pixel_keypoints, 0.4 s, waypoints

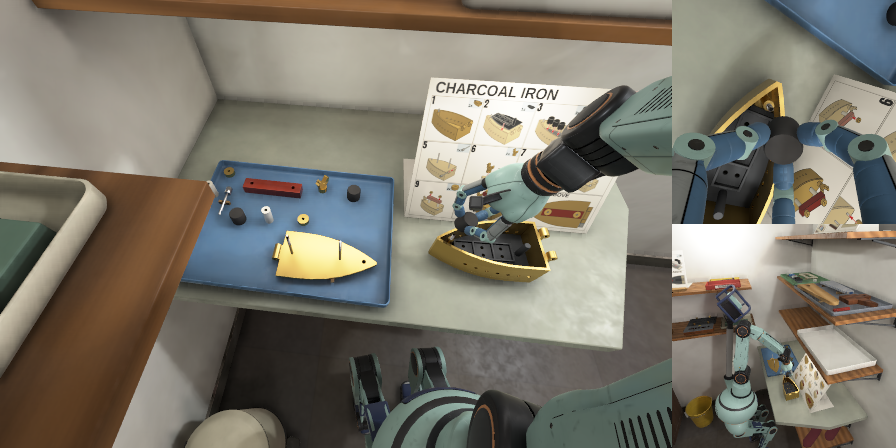R 256 -10 553, -23 37 90, 15 -90 41, 28, tips 0 -21 146, 18 10 146, -20 11 146. Base. Head -7 59. Camera 597, 0 -52 -86

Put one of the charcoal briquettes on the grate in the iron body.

R701450546649517516643496511t500508497i490494495m510495496 B500500500
